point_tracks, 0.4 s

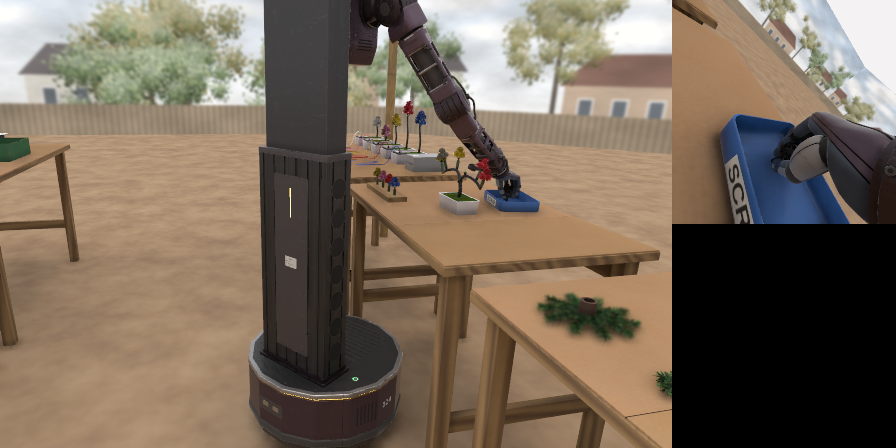R 586 -98 1656, 19 89 42, 72 -42 55, 3, tips 13 32 104, 18 46 105, 3 49 104, -10 43 103, -23 45 92. Base. Camera 1119, 2 -96 -29
0: (503.0, 162.0, 1.605)
1: (502.8, 195.9, 1.649)
2: (506.3, 193.4, 1.662)
3: (0.013, 0.032, 0.104)
4: (0.018, 0.046, 0.105)
5: (0.003, 0.049, 0.104)
6: (-0.010, 0.043, 0.103)
7: (-0.023, 0.045, 0.092)
base: (0.000, 0.000, 0.000)

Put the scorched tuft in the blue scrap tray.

0: (503.1, 162.2, 1.605)
1: (499.9, 198.2, 1.639)
2: (509.1, 191.6, 1.672)
3: (0.013, 0.013, 0.104)
4: (0.018, 0.066, 0.105)
5: (0.003, 0.067, 0.105)
6: (-0.010, 0.065, 0.102)
7: (-0.023, 0.064, 0.093)
